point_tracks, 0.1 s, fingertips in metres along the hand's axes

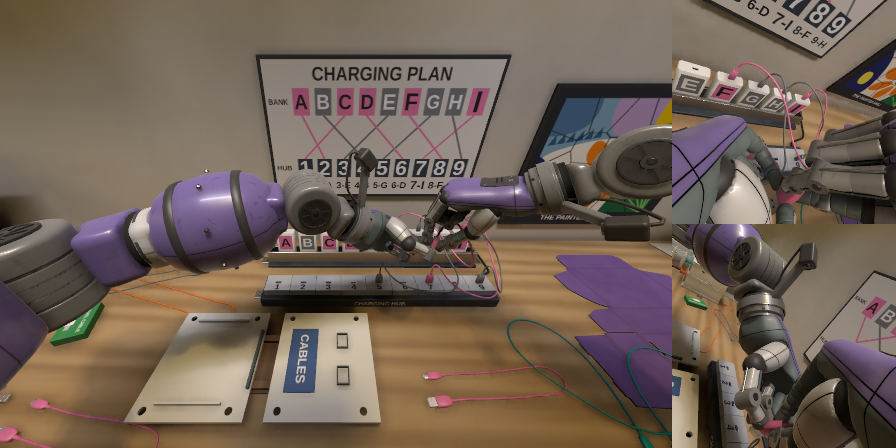R 160 27 384, -28 69 67, -81 -54 23, 0, tips 15 38 124, 17 56 125, 6 44 68, -10 40 60. L 158 51 388, 85 51 -13, -18 6 -98, 6, tips 18 -32 106, 19 -61 107, 7 -45 63, -10 -43 56. Base. Head 0 33. Camera 442, 0 -84 -54
0: (487.4, 179.0, 0.304)
1: (440.6, 243.7, 0.381)
2: (429.3, 236.7, 0.386)
3 thumb: (0.015, 0.038, 0.124)
4 index: (0.017, 0.056, 0.125)
5 middle: (0.006, 0.044, 0.068)
6 ring: (-0.010, 0.040, 0.060)
10: (368.6, 216.6, 0.403)
11: (434.8, 255.9, 0.375)
12: (431.3, 252.9, 0.401)
13 thumb: (0.018, -0.032, 0.106)
14 index: (0.019, -0.061, 0.107)
15 middle: (0.007, -0.045, 0.063)
16 ring: (-0.010, -0.043, 0.056)
base: (0.000, 0.000, 0.000)
head: (-0.001, 0.571)

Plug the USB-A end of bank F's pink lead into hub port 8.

0: (487.2, 178.8, 0.304)
1: (440.4, 243.6, 0.381)
2: (429.1, 236.6, 0.386)
3 thumb: (0.016, 0.048, 0.121)
4 index: (0.018, 0.048, 0.122)
5 middle: (0.006, 0.044, 0.065)
6 ring: (-0.010, 0.041, 0.058)
10: (368.9, 216.7, 0.403)
11: (435.7, 256.5, 0.372)
12: (431.2, 252.6, 0.404)
13 thumb: (0.018, -0.026, 0.106)
14 index: (0.019, -0.068, 0.107)
15 middle: (0.007, -0.044, 0.065)
16 ring: (-0.010, -0.042, 0.058)
